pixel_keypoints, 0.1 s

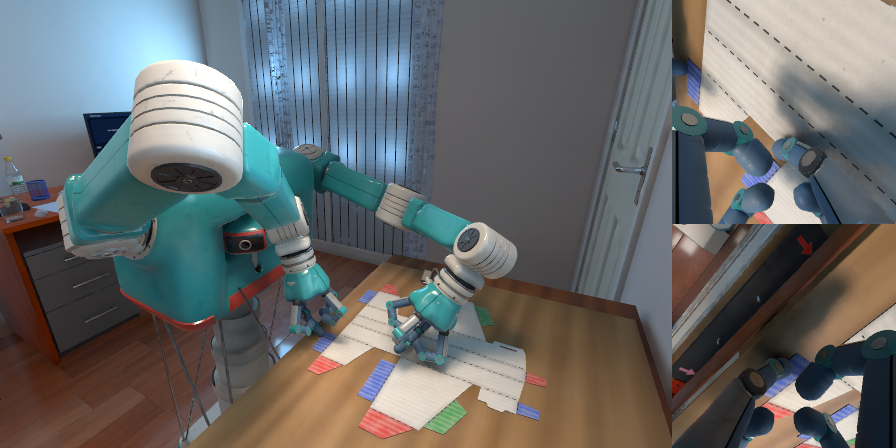R -27 194 630, 28 94 19, 81 -12 -57, 7, tips 0 -1 124, 19 0 91, 0 19 91, -19 0 91. L 109 209 586, -56 79 26, 60 16 79, 3, tips 0 -3 122, 19 0 91, 0 -19 91, -19 0 91. Base. Camera 1220, -3 -94 -34

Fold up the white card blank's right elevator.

R459567511481656494489655500t500506496i500500500m500500500r500500500 L608609504568684516558688493t500516507i500500500m500500500r500500500 B500500500
